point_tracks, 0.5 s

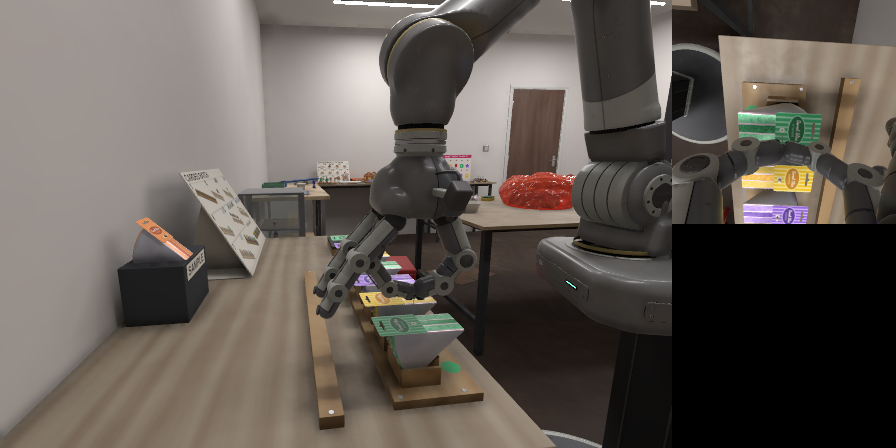R 98 91 427, 0 98 19, -99 2 -13, 0, tips 0 -13 158, 30 114 165, 0 8 160, -30 113 166. Base. Camera 1071, -1 -98 -19
0: (416.1, 200.9, 0.404)
1: (419.0, 293.7, 0.428)
2: (404.0, 294.5, 0.425)
3: (0.000, -0.013, 0.158)
4: (0.030, 0.114, 0.165)
5: (0.000, 0.008, 0.160)
6: (-0.030, 0.113, 0.166)
base: (0.000, 0.000, 0.000)

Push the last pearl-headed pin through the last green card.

0: (416.3, 211.4, 0.406)
1: (419.2, 303.3, 0.430)
2: (404.3, 304.1, 0.427)
3: (0.000, -0.012, 0.157)
5: (0.000, 0.005, 0.159)
6: (-0.030, 0.114, 0.166)
